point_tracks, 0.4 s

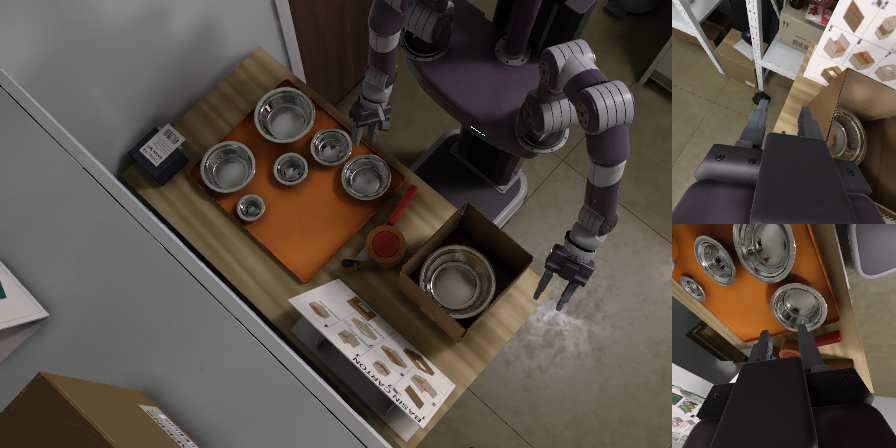R 72 -228 1779, -16 60 79, 88 -28 39, 38. L 490 172 1543, -33 84 44, -87 -45 19, 45. Base. Camera 2649, -7 -30 -95
0: (371.4, 103.7, 1.685)
1: (352.7, 139.6, 1.768)
2: (371.7, 134.6, 1.791)
10: (573.6, 255.4, 1.491)
11: (535.1, 291.3, 1.549)
12: (561.4, 304.5, 1.537)
base: (0.000, 0.000, 0.000)

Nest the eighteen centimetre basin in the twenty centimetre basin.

0: (351.1, 86.6, 1.737)
1: (325.8, 115.5, 1.821)
2: (345.6, 117.1, 1.843)
10: (573.5, 255.4, 1.491)
11: (535.1, 291.3, 1.549)
12: (561.4, 304.5, 1.537)
